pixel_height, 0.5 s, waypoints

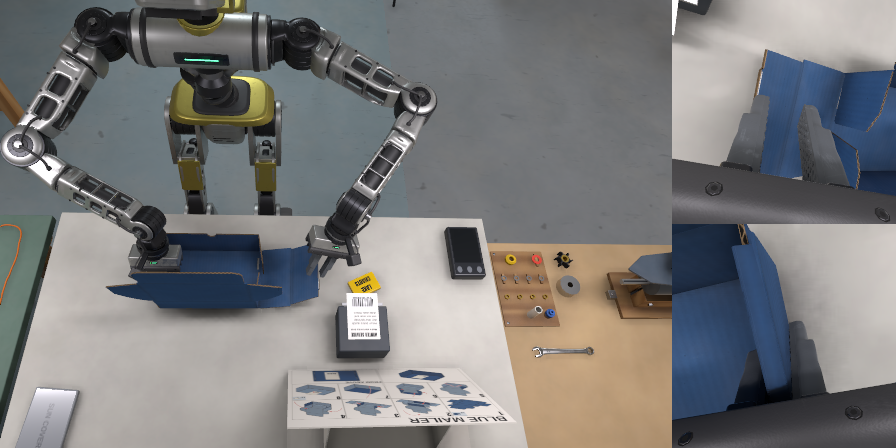R -328 1154 428, 0 94 -33, -100 -1 -3, 10. L 50 1056 441, -32 88 -35, -94 -35 -3, 24. Base. Camera 1176, 8 88 47, 100 -9 0

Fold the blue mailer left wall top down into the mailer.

R163286004499500501499 L326280055499500534492 B500500500
